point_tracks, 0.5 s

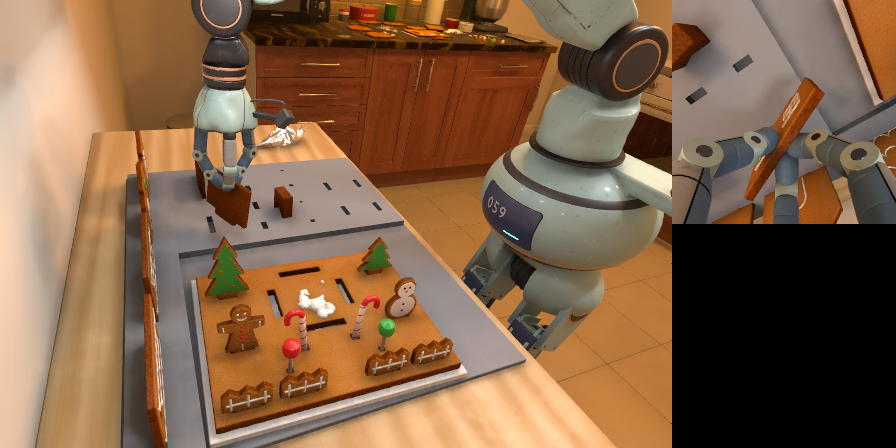R -173 -68 666, -11 86 50, -64 32 -70, 5, tips 0 -13 146, 7 6 144, -7 6 144. Base. Camera 447, 10 -83 -55
0: (224.4, 104.9, 0.606)
1: (232.8, 178.2, 0.675)
2: (219.8, 182.2, 0.657)
3: (0.000, -0.013, 0.146)
4: (0.007, 0.006, 0.144)
5: (-0.007, 0.006, 0.144)
base: (0.000, 0.000, 0.000)

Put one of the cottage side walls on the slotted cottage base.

0: (265.8, 116.1, 0.574)
1: (261.5, 189.7, 0.645)
2: (260.7, 195.9, 0.628)
3: (0.000, -0.004, 0.143)
4: (0.003, 0.001, 0.141)
5: (-0.004, 0.002, 0.142)
